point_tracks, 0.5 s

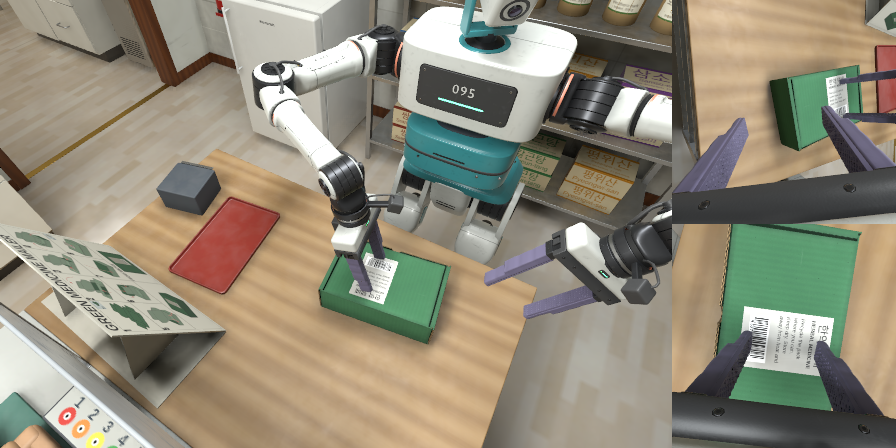R 78 98 850, 27 68 68, -38 73 -57, 76. L 303 121 686, -55 44 71, -76 -61 -22, 90. Base. Camera 1620, -4 -63 -77
0: (358.6, 231.3, 0.768)
1: (378.7, 251.4, 0.877)
2: (364.0, 287.1, 0.822)
10: (579.7, 268.5, 0.601)
11: (489.2, 274.9, 0.674)
12: (531.9, 311.2, 0.699)
base: (0.000, 0.000, 0.000)

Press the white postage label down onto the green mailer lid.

0: (358.6, 235.5, 0.778)
1: (378.4, 254.9, 0.888)
2: (363.9, 290.4, 0.832)
10: (579.7, 268.5, 0.601)
11: (489.3, 274.8, 0.674)
12: (531.8, 311.1, 0.699)
